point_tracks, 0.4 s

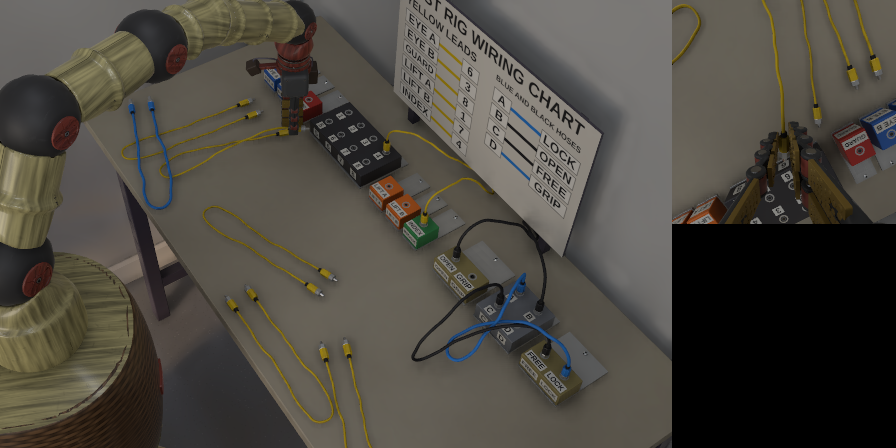R -91 -212 1975, -5 60 80, -12 -80 59, 13. Base. Camera 1502, 1 -63 -78
0: (292.5, 81.5, 1.879)
1: (292.6, 128.2, 1.965)
2: (291.2, 116.7, 1.984)
base: (0.000, 0.000, 0.000)

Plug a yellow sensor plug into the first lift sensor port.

0: (324.8, 86.0, 1.820)
1: (305.2, 123.2, 1.915)
2: (307.6, 115.9, 1.926)
